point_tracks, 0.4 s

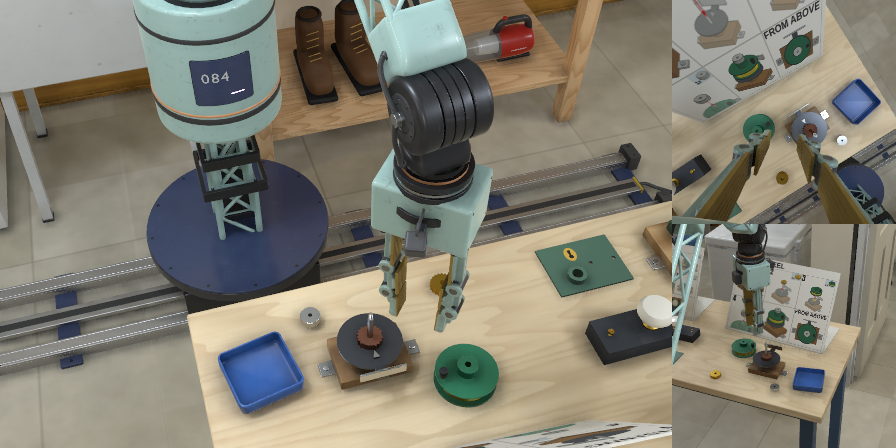R 113 107 1096, 2 68 74, -90 -30 30, 52. Camera 1052, -1 -67 -75
0: (425.3, 244.1, 1.008)
1: (445.2, 312.2, 1.085)
2: (394.6, 294.3, 1.107)

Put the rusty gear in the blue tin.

0: (374.3, 244.7, 1.031)
1: (398.0, 306.7, 1.115)
2: (346.3, 296.3, 1.127)
